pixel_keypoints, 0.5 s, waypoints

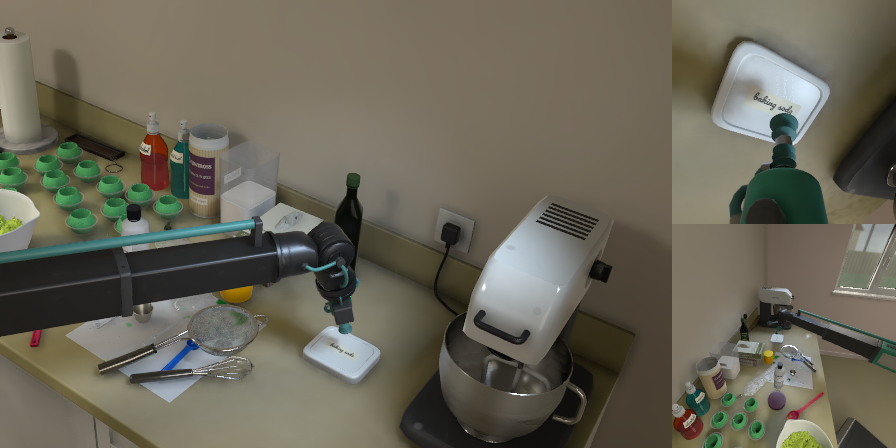R 17 189 1357, 14 78 61, 97 -22 5, 40. Camera 948, 9 -84 -54

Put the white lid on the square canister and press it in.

R511608524499685515510684516
